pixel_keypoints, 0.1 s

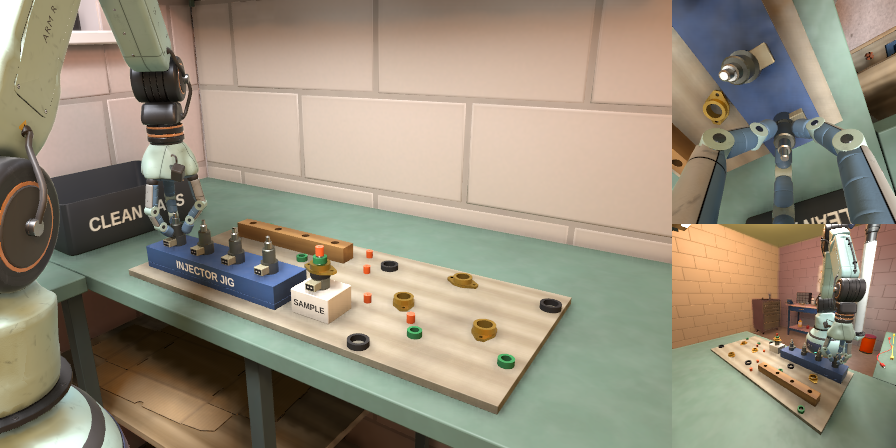R -282 3 967, 2 95 32, -100 -1 9, 18, tips 0 -16 147, 15 9 147, -15 8 147. Base. Camera 398, -2 -94 -33

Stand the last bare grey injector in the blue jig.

R333402500354501500328501500t500493500i506503500m494504500 B500500500
